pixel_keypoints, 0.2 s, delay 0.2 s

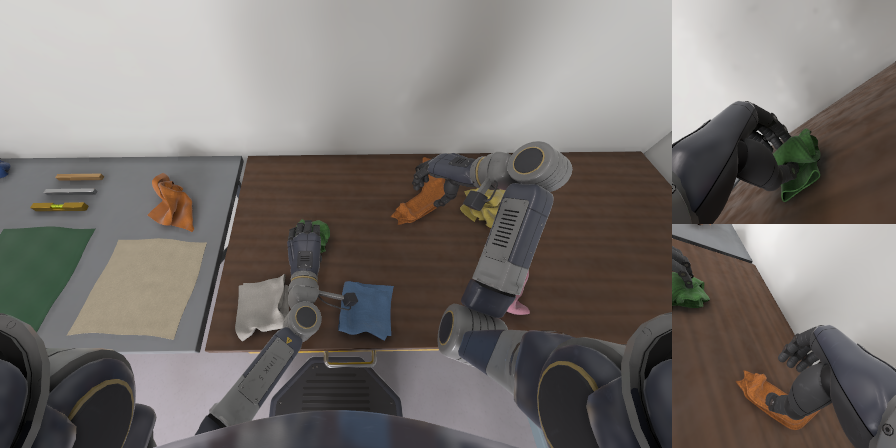R 218 -72 647, -10 43 90, -64 -71 27, 45, tips 15 17 125, 21 77 125, 4 77 125, -12 77 122, -28 79 110. L -57 35 724, -1 -26 96, 1 96 26, 25, tips 15 -27 124, 21 -67 125, 4 -66 125, -13 -67 122, -28 -69 109. Base. Head 0 57. Camera 1470, 0 -54 -84

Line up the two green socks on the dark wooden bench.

R615404500600465502582440499t500500500m500500500r500499500l500500500 L474549489478534490477514494t500500500i500500500m500500500r500500500l501500500
